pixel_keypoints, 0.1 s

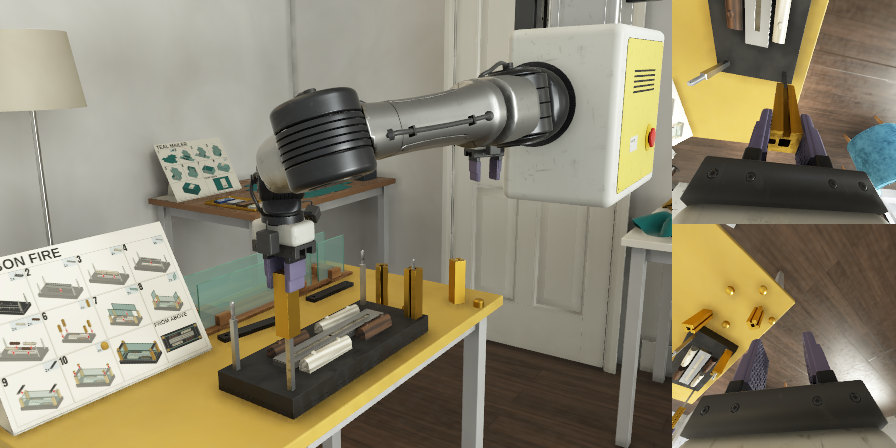R 382 -125 1620, 2 97 23, 96 -9 27, 44. L -84 95 1051, 3 97 23, 79 12 -60, 30. Base. Camera 1369, -3 -97 -23

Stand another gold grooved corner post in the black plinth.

R648356500 L446482501453588510445585493 B500500500
